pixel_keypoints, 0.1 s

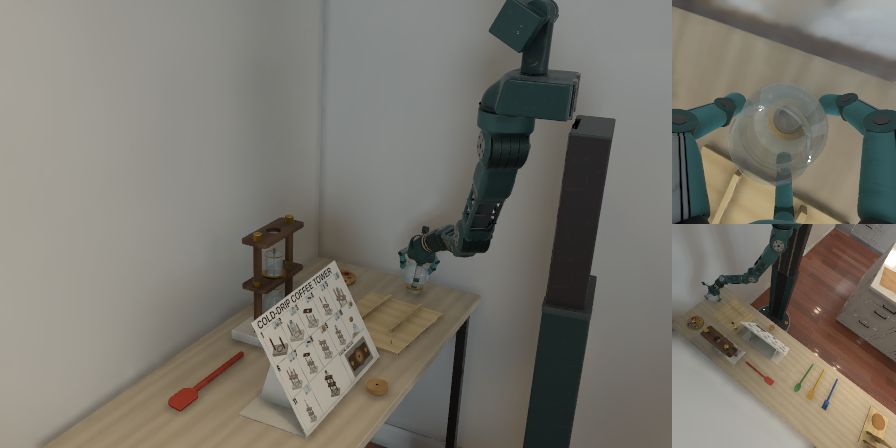R 264 165 2502, -11 70 71, 76 52 -39, 82, tips 0 -51 152, 41 24 152, -43 25 152. Base. Camera 1094, 3 -94 -35

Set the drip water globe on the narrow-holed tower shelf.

R585529498568556497588577499t500514498i484490496m518489496 B500500500
